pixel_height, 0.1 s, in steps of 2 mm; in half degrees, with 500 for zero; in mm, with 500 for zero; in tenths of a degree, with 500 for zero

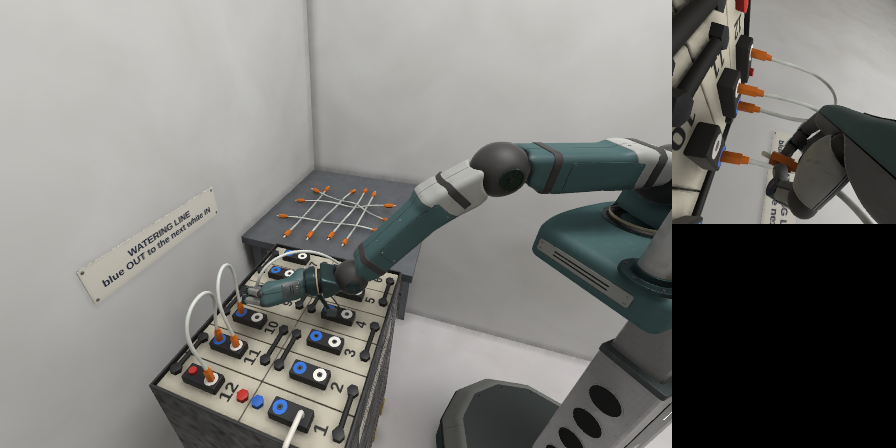R -200 524 531, -80 37 48, -59 -34 -73, 2, tips 18 34 106, 18 57 108, 6 45 62. Base. Camera 1479, 0 54 84, 100 1 0

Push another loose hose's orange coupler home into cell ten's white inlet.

R250291477500500499498t501510495i503485491m500500499 B500500500
